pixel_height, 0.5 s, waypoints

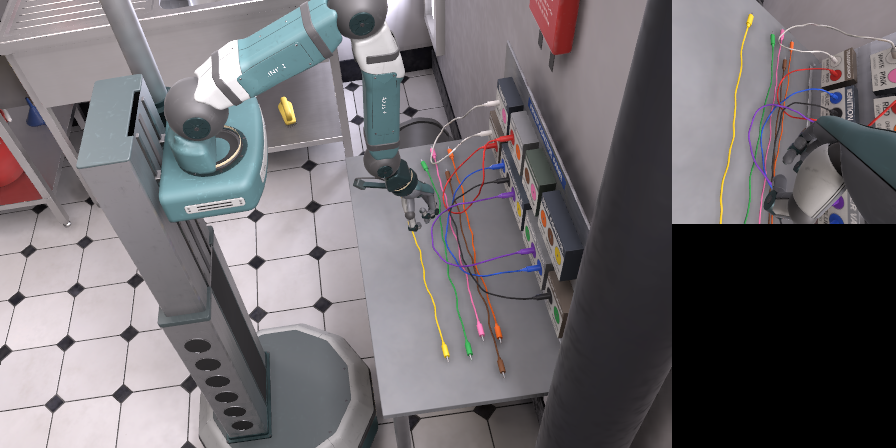R 48 1214 984, 10 88 -47, 62 31 72, 9, tips 17 30 106, 18 64 107, 7 43 74. Camera 1359, -10 76 64, 99 13 0

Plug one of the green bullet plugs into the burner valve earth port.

R444284095513560493501t500500500i500499500m500500500
